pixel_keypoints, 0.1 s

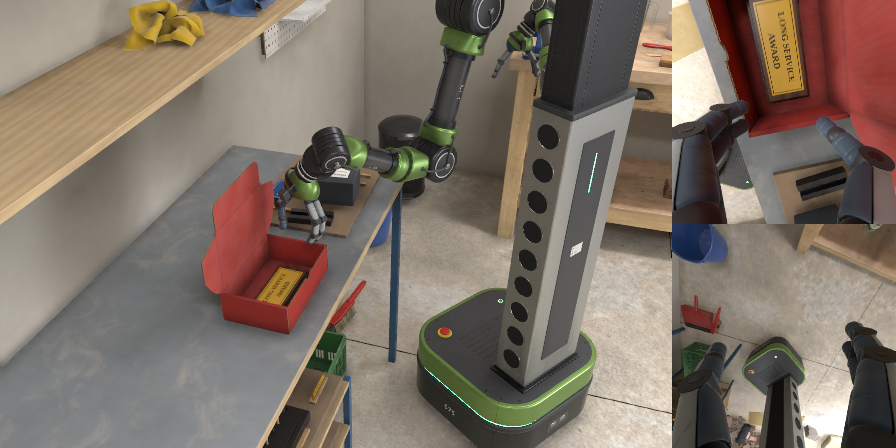R 639 -538 2407, 2 81 59, 100 -7 5, 126, tips 0 -75 146, 12 74 147, -12 74 147. L -90 15 1605, -10 90 42, -80 -32 50, 74, tips 0 45 145, 12 -46 146, -12 -46 146. Base. Camera 1026, -2 -83 -55

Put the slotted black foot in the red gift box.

R682225500 L473427535452483531469506526t500489499i500509500m500509500 B500500500
